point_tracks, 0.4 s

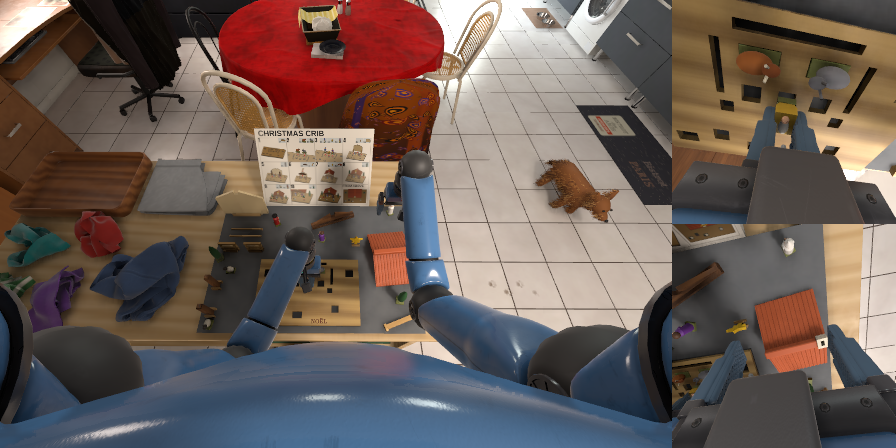R 186 -44 835, 0 41 91, 100 0 0, 94. L -93 187 868, 0 64 76, 100 1 0, 21. Base. Head 0 60. Camera 910, 0 -50 -87
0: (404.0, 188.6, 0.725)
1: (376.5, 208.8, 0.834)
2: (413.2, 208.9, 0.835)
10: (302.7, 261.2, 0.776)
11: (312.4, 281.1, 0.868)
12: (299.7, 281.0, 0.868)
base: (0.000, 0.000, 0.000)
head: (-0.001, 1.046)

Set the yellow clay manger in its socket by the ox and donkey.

0: (404.1, 188.6, 0.725)
1: (376.5, 208.9, 0.834)
2: (413.3, 208.9, 0.835)
10: (303.2, 262.2, 0.780)
11: (309.6, 281.9, 0.872)
12: (303.4, 281.9, 0.872)
